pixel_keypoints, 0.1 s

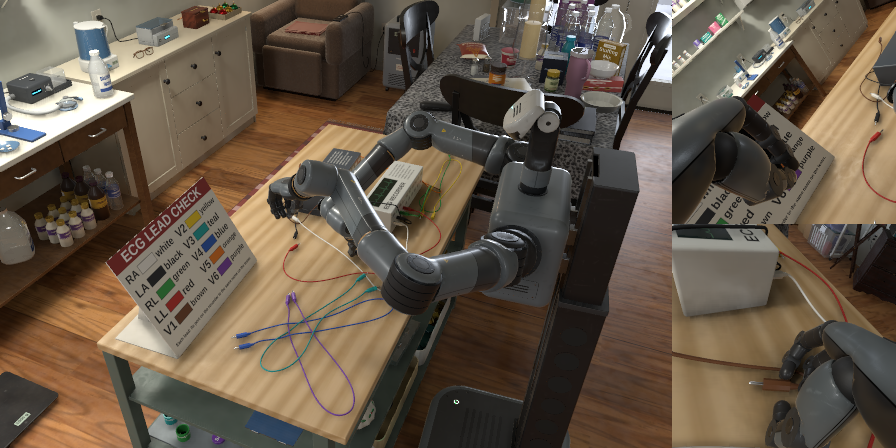R 82 92 1843, -18 63 75, 95 -9 30, 12, tips 17 27 107, 26 66 109, 6 44 75, -13 40 67. L -118 -30 1507, -12 72 69, 62 59 -51, 0, tips 16 -42 122, 24 -52 125, 6 -52 125, -13 -52 121. Base. Camera 1129, 0 -82 -57

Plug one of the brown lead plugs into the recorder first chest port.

R534509500520546500532543501t500500500i500500500m500500499r500500500 L455425500t500499500i500501500m500501499r500500500 B500500500
